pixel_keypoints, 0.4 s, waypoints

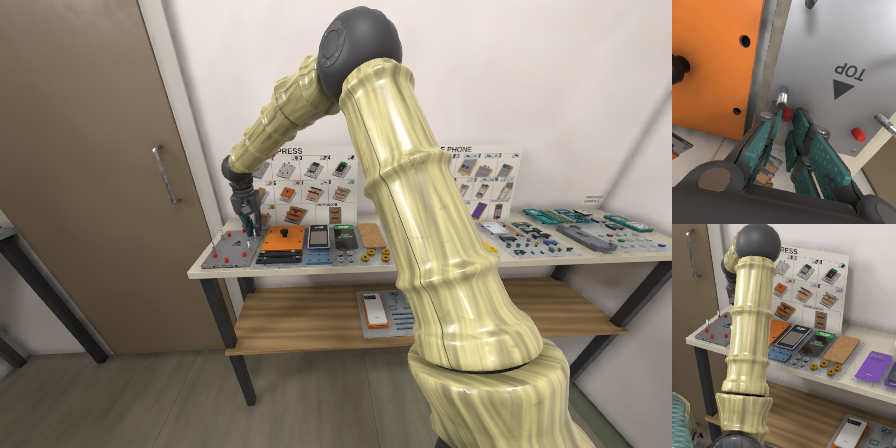R -295 17 808, -1 78 62, -100 2 -5, 16. Base. Head -35 28. Camera 432, 0 -88 -48

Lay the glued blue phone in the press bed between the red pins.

R410458493424501494411502493
